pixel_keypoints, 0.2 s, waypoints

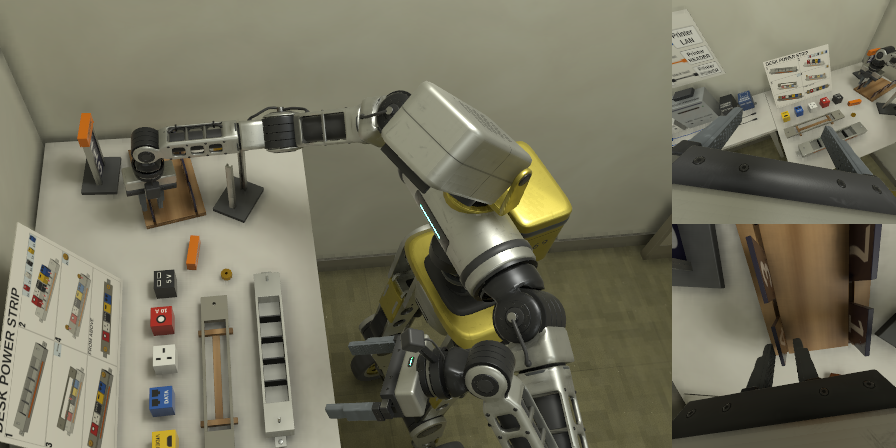R -431 -48 1671, -15 57 81, 93 -20 31, 26. L 16 222 1027, -89 15 44, 28 -58 76, 110. Base. Camera 1450, 6 -55 -83

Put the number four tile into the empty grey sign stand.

R313421501313470503321468498 L588720500 B500500500
